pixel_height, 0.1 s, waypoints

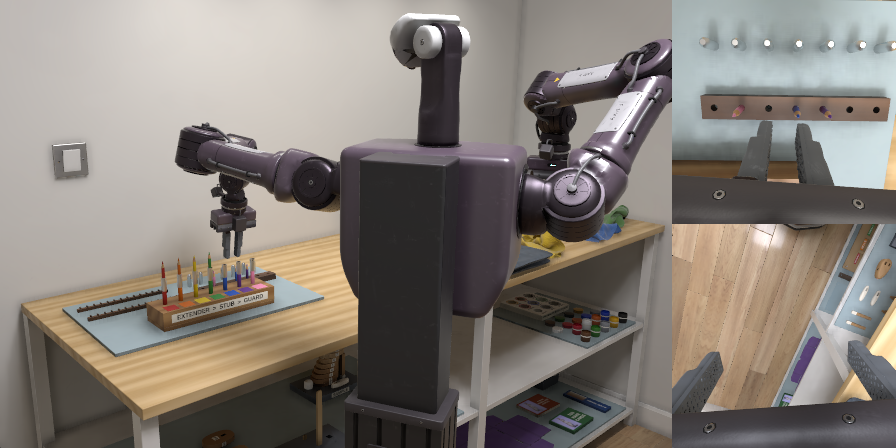R 486 342 1502, 0 100 0, -92 0 39, 110. L -275 513 1729, -9 99 12, 82 0 58, 20. Base. Camera 621, 0 24 97, 100 0 0

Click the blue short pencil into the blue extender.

R549209279500500500500 L235256092500502500500 B499500500
